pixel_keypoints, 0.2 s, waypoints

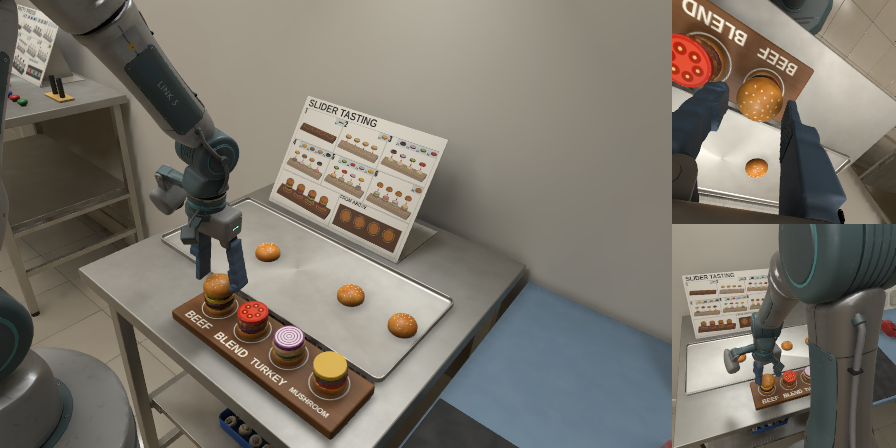R -241 87 885, -16 82 55, -89 -36 28, 63. Base. Camera 648, 6 -85 -52

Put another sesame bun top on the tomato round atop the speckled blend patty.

R375456494392552494355526494 B500500500
